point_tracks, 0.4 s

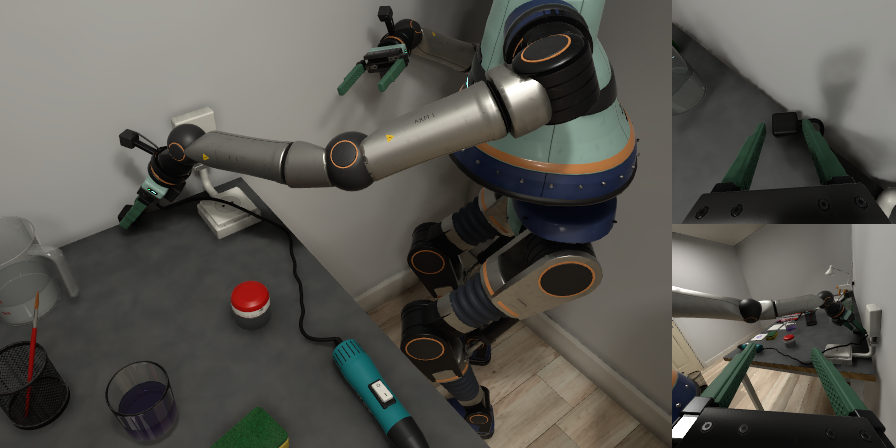R 52 -266 1040, -45 65 -61, -83 -5 56, 80. L -386 -25 1026, -63 47 62, 18 -69 70, 53. Camera 721, 0 -74 -68
0: (385.9, 57.1, 1.113)
1: (384.3, 83.6, 1.013)
2: (340.1, 88.1, 1.068)
10: (159.6, 177.5, 0.951)
11: (141.1, 197.5, 1.051)
12: (124.2, 223.3, 1.000)

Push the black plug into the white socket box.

0: (385.9, 57.1, 1.113)
1: (384.3, 83.6, 1.013)
2: (340.1, 88.2, 1.068)
10: (159.6, 177.8, 0.951)
11: (138.4, 202.1, 1.043)
12: (127.0, 219.3, 1.009)
